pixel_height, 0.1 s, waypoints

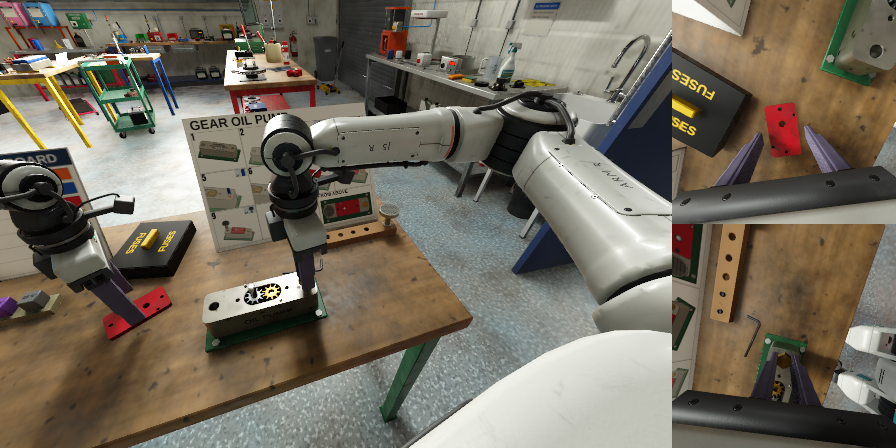R -59 384 297, 0 100 0, 40 0 -92, 23. L -398 424 268, 0 100 0, 70 0 -71, 76. Base. Camera 464, 0 65 76, 100 0 0

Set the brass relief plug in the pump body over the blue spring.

R304276081500503501513 L127301041500501500500 B500500500
